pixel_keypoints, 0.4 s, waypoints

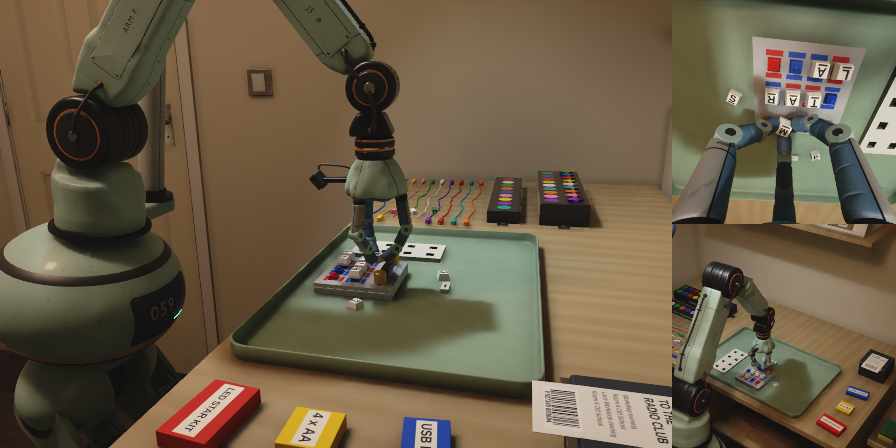R 65 44 889, 4 96 26, 69 -22 69, 15, tips 0 -15 146, 15 9 147, -12 8 146. Base. Camera 352, -4 -96 -27

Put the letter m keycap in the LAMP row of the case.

R500428535501539539505533531t500505497i491495496m507497497 B500500500
